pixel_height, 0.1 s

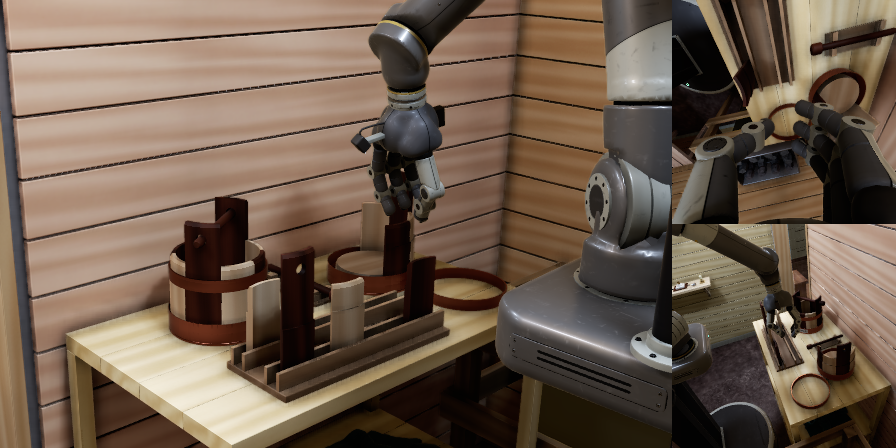R 135 419 1401, 11 97 22, -50 -13 86, 25, tips 0 -25 176, 30 23 178, 0 23 178, -30 23 178. Base. Camera 630, 1 31 95, 100 -2 0

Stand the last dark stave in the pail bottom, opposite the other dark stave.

R418224187500489499501t500500500i500500501m500500500r500500500 B500500500
